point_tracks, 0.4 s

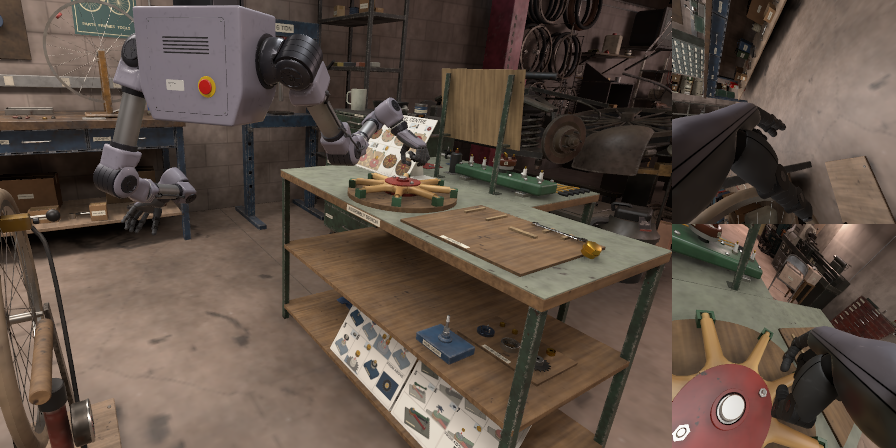R 285 -209 1548, -3 94 33, 94 13 -31, 9, tips 16 30 108, 22 63 110, 5 43 74, -11 40 66, -27 38 59. L -698 25 1540, -22 96 -18, 85 9 -52, 96, tips 15 12 123, 26 -105 124, 5 -106 125, -16 -106 122, -40 -102 103. Base. Camera 1232, 4 -94 -33
0: (415.7, 132.7, 1.509)
1: (408.9, 165.6, 1.553)
2: (416.7, 166.3, 1.544)
3: (0.016, 0.030, 0.108)
4: (0.022, 0.063, 0.110)
5: (0.005, 0.043, 0.074)
6: (-0.011, 0.040, 0.066)
7: (-0.027, 0.038, 0.059)
10: (153.0, 198.7, 1.562)
11: (153.2, 231.6, 1.509)
12: (133.7, 228.4, 1.570)
13: (0.015, 0.012, 0.123)
14: (0.026, -0.105, 0.124)
15: (0.005, -0.106, 0.125)
16: (-0.016, -0.106, 0.122)
17: (-0.040, -0.102, 0.103)
base: (0.000, 0.000, 0.000)

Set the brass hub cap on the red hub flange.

0: (416.0, 130.6, 1.506)
1: (409.0, 163.5, 1.551)
2: (417.1, 164.3, 1.541)
3: (0.016, 0.029, 0.109)
4: (0.022, 0.065, 0.112)
5: (0.005, 0.043, 0.075)
6: (-0.012, 0.040, 0.065)
10: (152.9, 198.7, 1.562)
11: (153.1, 231.6, 1.509)
12: (133.6, 228.4, 1.570)
